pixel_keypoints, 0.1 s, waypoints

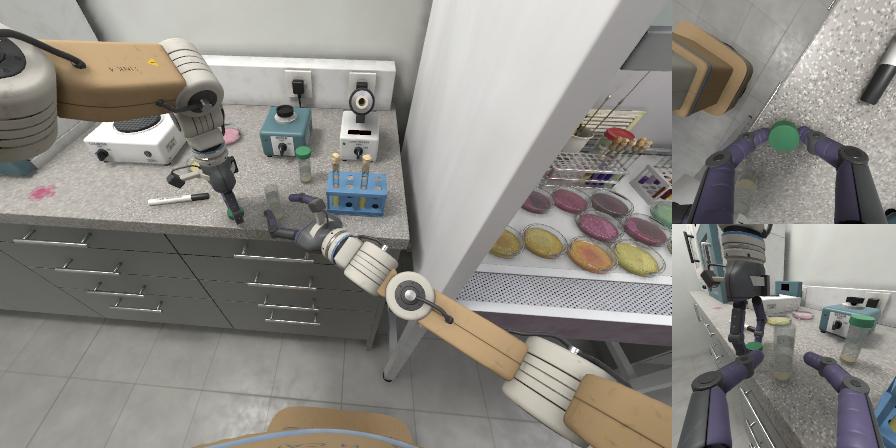R -109 -35 584, -70 -46 54, 70 -54 46, 46, tips 0 -32 146, 0 31 147. L -228 -27 636, 0 65 76, -53 -64 55, 29, tips 0 23 145, 0 -22 146. Camera 481, 0 -65 -76

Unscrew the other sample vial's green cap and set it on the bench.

R496522464440494466467466473t500499500i500501500 L380417500395474494401488506t500499500i500502499
